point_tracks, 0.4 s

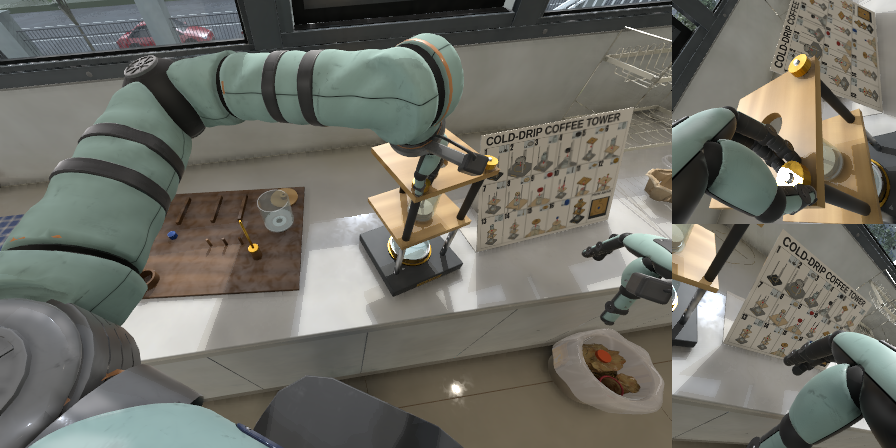R 355 78 346, 4 64 77, 38 -72 58, 81, tips 13 -10 103, 18 89 104, 3 90 105. L 139 -66 415, 5 64 77, -56 65 -51, 19, tips 16 -22 105, 20 -53 105, 6 -54 105. Base. Head 22 45. Camera 1384, -4 -64 -77
0: (692.1, 224.8, 0.253)
1: (608.8, 316.4, 0.316)
2: (592.2, 251.8, 0.375)
3: (0.013, -0.010, 0.103)
4: (0.018, 0.089, 0.104)
5: (0.003, 0.090, 0.105)
10: (441.2, 108.9, 0.323)
11: (416.4, 189.0, 0.405)
12: (425.9, 175.1, 0.425)
13: (0.016, -0.022, 0.105)
14: (0.020, -0.053, 0.105)
15: (0.006, -0.054, 0.105)
base: (0.000, 0.000, 0.000)
head: (0.386, 0.781)

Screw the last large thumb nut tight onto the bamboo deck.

0: (691.2, 224.2, 0.254)
1: (608.5, 315.9, 0.317)
2: (591.9, 251.4, 0.375)
10: (439.4, 112.8, 0.328)
11: (416.1, 188.0, 0.414)
12: (423.9, 180.3, 0.425)
13: (0.014, -0.054, 0.091)
14: (0.018, -0.038, 0.100)
15: (0.005, -0.039, 0.098)
